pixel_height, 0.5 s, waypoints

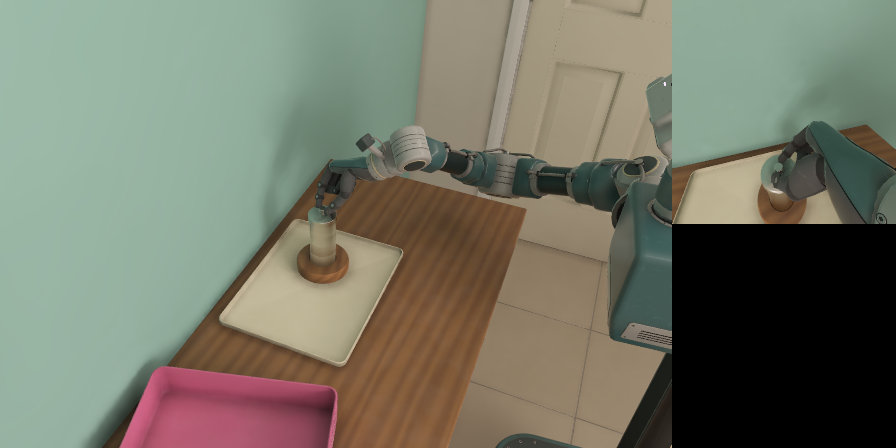R -15 829 1056, -49 80 -35, -58 1 82, 7, tips 15 30 124, 16 60 126, 7 45 63, -11 42 56, -22 42 51. Base. Camera 1002, 1 64 77, 100 -1 0

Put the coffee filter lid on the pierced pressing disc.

R338171244500498501532t500477500i499525500m500498509r500499507l501498507 B500501500
